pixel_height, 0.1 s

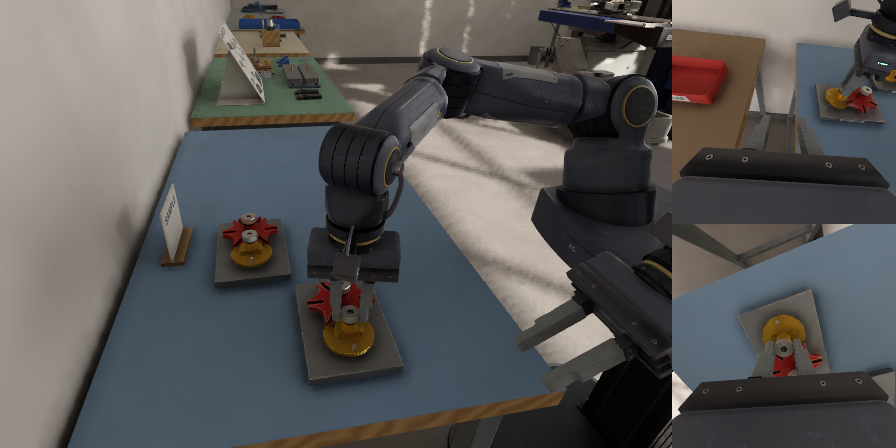R 28 392 400, 0 100 1, -100 0 5, 26. L 214 326 269, -80 58 -15, -19 -1 98, 38. Camera 465, 1 53 85, 100 -2 0

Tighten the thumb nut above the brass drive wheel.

R349310073499559500493 L540358139
